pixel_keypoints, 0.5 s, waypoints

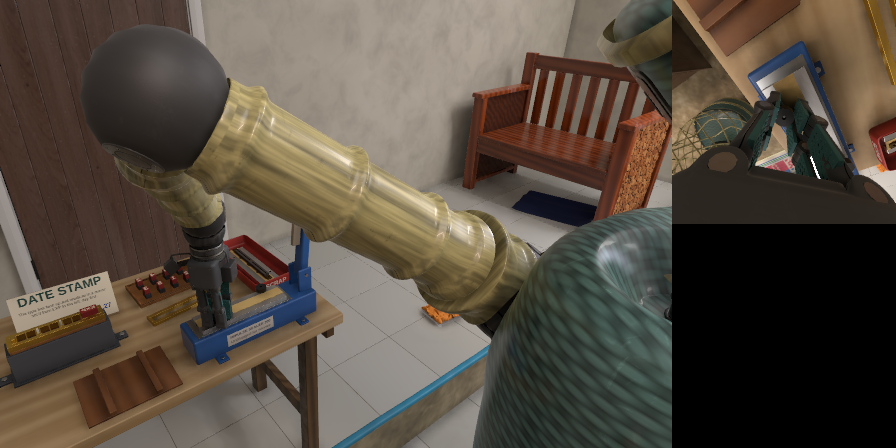R -244 186 953, 0 89 46, 15 -46 88, 20. Base. Camera 695, 0 -89 -46

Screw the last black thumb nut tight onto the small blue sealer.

R374560499376640505387626494 B500500500
